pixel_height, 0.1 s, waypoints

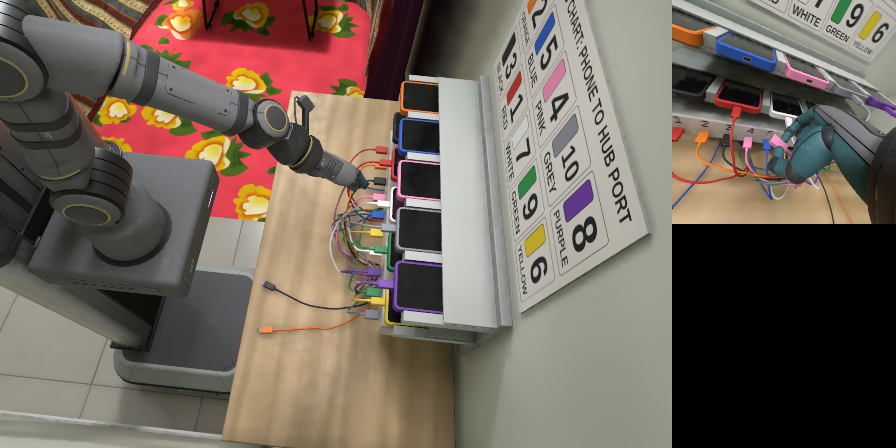R 53 657 433, 26 92 29, 84 -7 -54, 3, tips 16 27 90, 15 49 92, 6 38 53. Base. Camera 832, 4 89 46, 100 -4 0

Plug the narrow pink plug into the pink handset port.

R360179198502558500497t500507497i501493497m500500500 B501500500
